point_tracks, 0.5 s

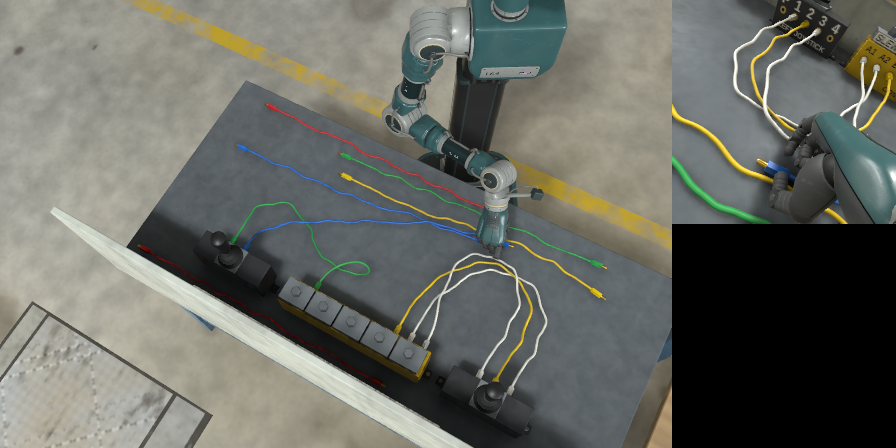R 451 58 1836, 32 44 84, -35 88 -32, 10, tips 18 29 106, 18 65 107, 6 43 74, -10 40 66, -21 39 60. Base. Camera 1760, -9 -38 -92
0: (495.4, 225.3, 1.735)
1: (502.2, 239.5, 1.841)
2: (499.2, 249.4, 1.831)
3: (0.018, 0.029, 0.106)
4: (0.018, 0.065, 0.107)
5: (0.006, 0.043, 0.074)
6: (-0.010, 0.040, 0.066)
7: (-0.021, 0.039, 0.060)
base: (0.000, 0.000, 0.000)

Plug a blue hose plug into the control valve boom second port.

0: (494.9, 226.8, 1.737)
1: (501.7, 240.8, 1.843)
2: (498.7, 250.9, 1.833)
4: (0.018, 0.065, 0.108)
